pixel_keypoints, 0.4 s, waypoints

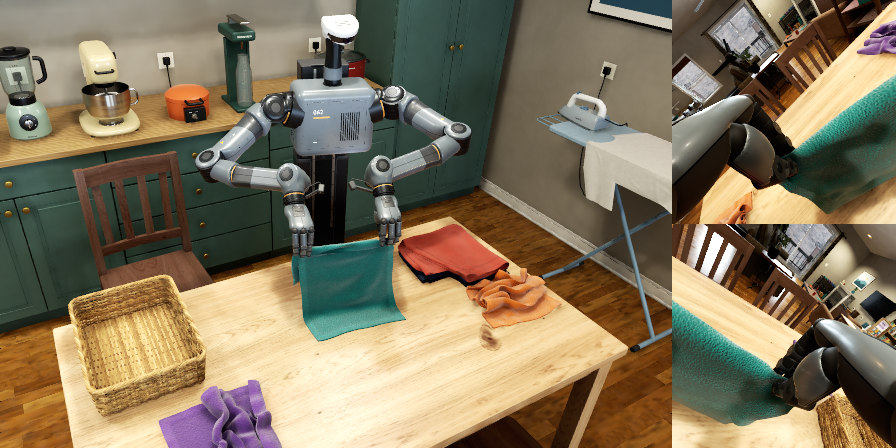R -87 78 1610, 1 93 36, 24 34 -91, 3, tips 16 33 123, 24 52 125, 6 52 126, -13 47 121. L 144 53 1664, 2 94 35, -24 -33 91, 3, tips 15 -27 124, 23 -46 123, 6 -47 124, -13 -48 121. Base. Camera 1915, 3 -85 -53

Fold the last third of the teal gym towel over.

R465487531466542526467544531t505532486i498477489m500487493r500501500 L542474529542528525543531530t506464486i499518491m500509495r500500500 B500500500
